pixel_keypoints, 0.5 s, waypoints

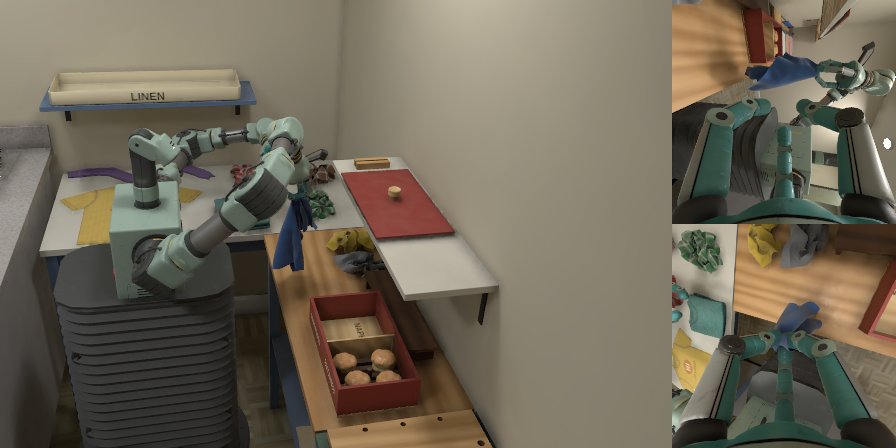R -101 -83 1860, 11 61 78, -11 79 -60, 0, tips 0 -11 145, 2 2 145, -8 6 144. L -176 -167 2116, 28 64 -71, 53 -72 -44, 35, tips 0 25 147, 22 -13 147, -22 -12 147. Base. Camera 1156, 4 -87 -49

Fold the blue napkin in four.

R456397511459434513462446509t500518490i477486480m520487484 L437389500450409499439432501t500501500i500500500m500500500
